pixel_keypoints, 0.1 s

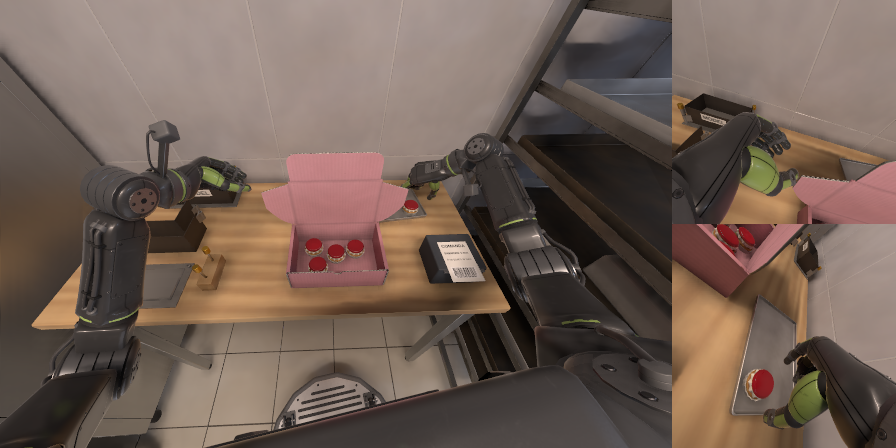R 254 -93 715, 5 44 90, -98 -17 14, 49, tips 14 3 124, 15 90 125, 6 43 74, -10 40 66, -21 39 60. L -216 -97 516, 67 13 73, 50 65 -57, 28, tips 15 -25 124, 21 -69 125, 4 -68 125, -12 -69 122, -28 -71 109. Base. Head -11 49. Camera 555, 0 -66 -75

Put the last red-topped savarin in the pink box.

R589422509587460509568456507t501504500i500495500m500500500r500500500l499500499 L345410499409445496403426503t500499500i500500500m500500500r500499500l500500500 B500500500 E501500
